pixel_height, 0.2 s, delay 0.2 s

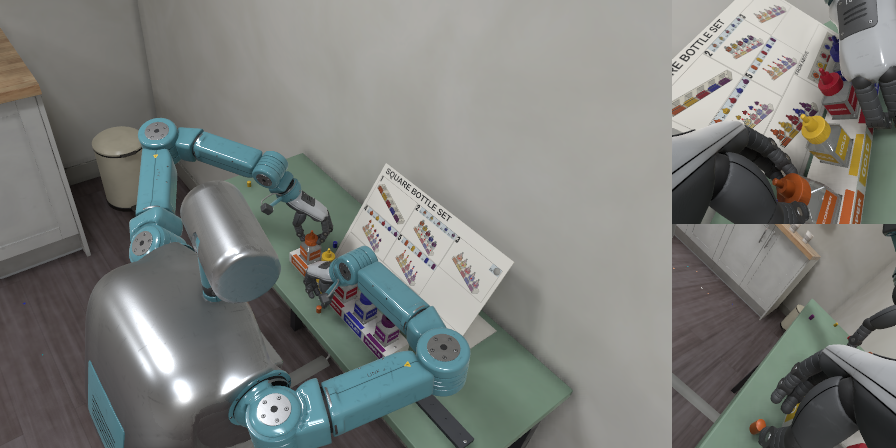R 22 1039 908, 0 100 0, -59 0 81, 25, tips 15 27 124, 24 67 125, 6 66 125. L -5 989 1067, -1 100 0, -100 -1 1, 25, tips 16 -27 124, 24 -67 125, 7 -67 125. Base. Camera 1092, 4 66 75, 100 -6 0

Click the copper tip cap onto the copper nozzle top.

R319297053500500500501t500500500i500500500m500500500 L310236102500587500485t502470489i497515495m499516494 B500500500
